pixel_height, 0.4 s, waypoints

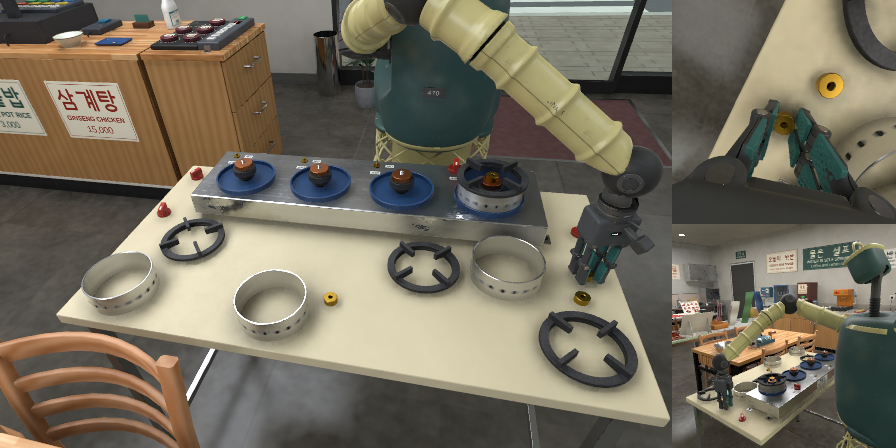R 471 641 619, 0 100 0, -100 0 -4, 25. Base. Camera 665, -4 62 78, 100 6 0

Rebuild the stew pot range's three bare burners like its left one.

R585216142500456500475 B500500500
